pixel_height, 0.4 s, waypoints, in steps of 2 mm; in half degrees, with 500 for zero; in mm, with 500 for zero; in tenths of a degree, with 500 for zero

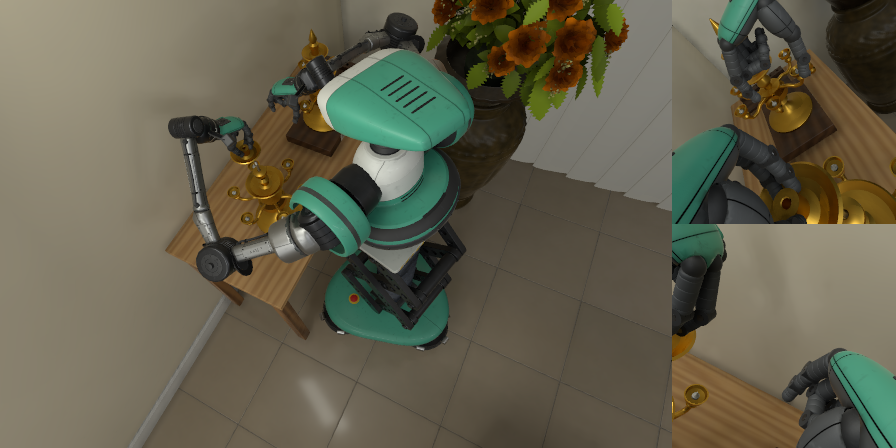R -235 916 823, -18 98 -4, -85 -14 51, 40, tips 15 9 125, 15 84 126, 6 43 74, -10 40 66, -21 39 59. L -343 920 708, 6 100 -4, -46 0 -89, 17, tips 16 -30 124, 24 -60 126, 6 -62 125, -10 -43 56, -22 -41 51. Base. Camera 2022, -8 89 44, 100 9 0

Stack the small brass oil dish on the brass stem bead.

R283113553500500500501t500500500i500500500m500500500r500500499l500500500 L252153545500500501485t502475491i498513495m499511495r500501500l500500500 B500500500
